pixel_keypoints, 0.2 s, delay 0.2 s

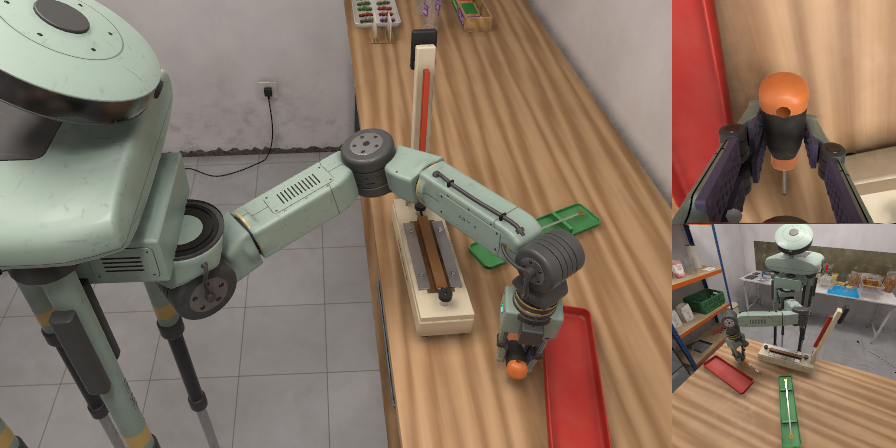R 302 218 987, 3 69 73, -98 -12 16, 31. Base. Camera 889, -1 -73 -68

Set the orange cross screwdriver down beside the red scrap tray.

R688648527687716520661709518 B500500500
